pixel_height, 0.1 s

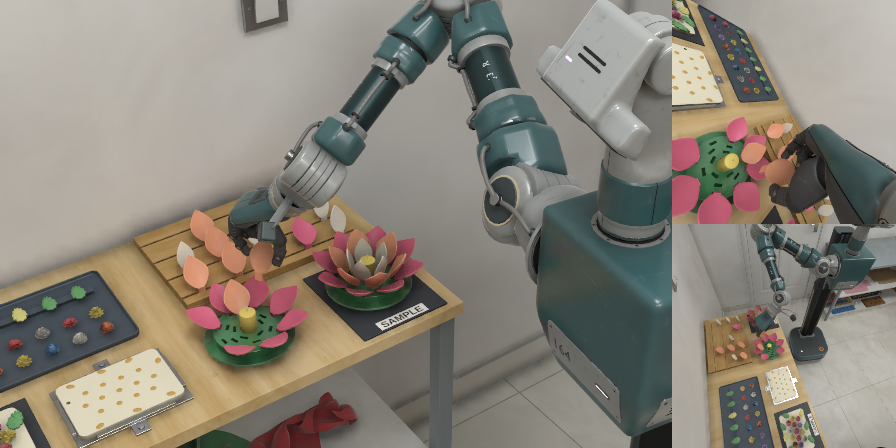R -159 906 1235, 2 98 20, -88 -7 47, 24, tips 14 20 124, 15 72 125, 7 45 64, -10 42 57, -21 41 52. Base. Camera 1035, -3 57 82, 100 5 0

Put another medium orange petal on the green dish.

R260259126501513499485t500507499i501494499m500500500r500500500l501500500 B500500500
